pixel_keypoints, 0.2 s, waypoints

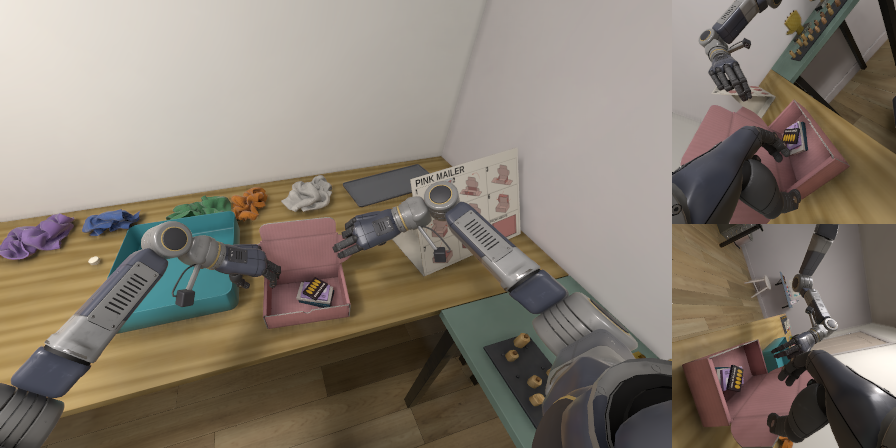R 36 58 672, -49 33 81, -80 20 -56, 47, tips 15 16 124, 24 78 125, 7 78 125, -10 40 66, -21 39 60. L -189 144 673, 3 57 82, -98 16 -7, 47, tips 15 -16 124, 24 -78 126, 7 -77 125, -10 -41 65, -22 -40 58. Base. Head -10 43. Camera 696, 0 -72 -69

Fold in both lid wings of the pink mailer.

R550505508526519507505534494t500500500i500500500m500499500l500500500 L401550477406581495435576482t500500501i500500500m500500500r500501500l500501501 B500500500 E500500
